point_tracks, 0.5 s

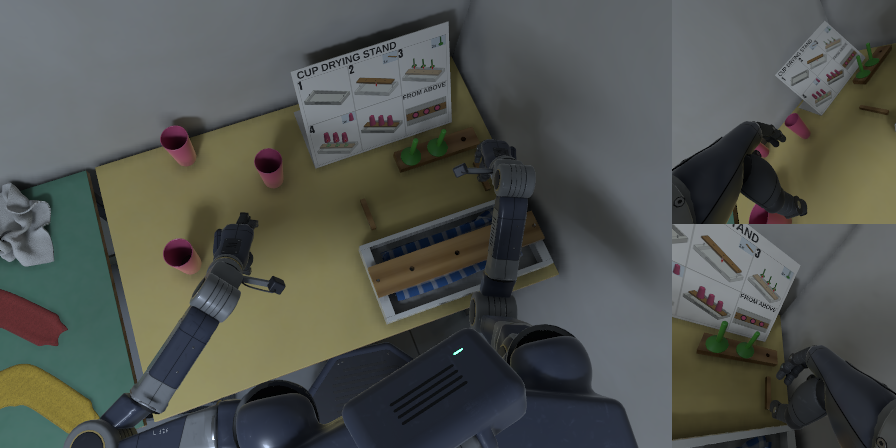R 355 -136 1288, 0 29 96, 11 -95 29, 30, tips 15 24 124, 24 70 126, 6 70 126, -10 40 65, -21 39 59. L -187 51 1141, 1 16 99, -5 99 -16, 88, tips 15 4 124, 23 -98 125, 6 -98 125, -10 -40 66, -21 -39 59. Base. Camera 2173, 0 -31 -95
0: (494.6, 146.2, 1.173)
1: (480.0, 176.8, 1.280)
2: (480.6, 157.8, 1.295)
3: (0.015, 0.024, 0.124)
4: (0.024, 0.070, 0.126)
5: (0.006, 0.070, 0.126)
6: (-0.010, 0.040, 0.065)
7: (-0.021, 0.039, 0.059)
10: (237.7, 239.1, 1.022)
11: (246.5, 271.3, 1.132)
12: (250.2, 221.9, 1.149)
13: (0.015, 0.004, 0.124)
14: (0.023, -0.098, 0.125)
15: (0.006, -0.098, 0.125)
16: (-0.010, -0.040, 0.066)
17: (-0.021, -0.039, 0.059)
base: (0.000, 0.000, 0.000)

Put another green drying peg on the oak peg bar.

0: (459.9, 104.6, 1.237)
1: (448.6, 137.6, 1.344)
2: (449.5, 120.1, 1.359)
6: (-0.010, 0.040, 0.066)
10: (237.7, 239.0, 1.022)
11: (246.5, 271.2, 1.132)
12: (250.2, 221.8, 1.150)
15: (0.006, -0.099, 0.125)
17: (-0.021, -0.039, 0.060)
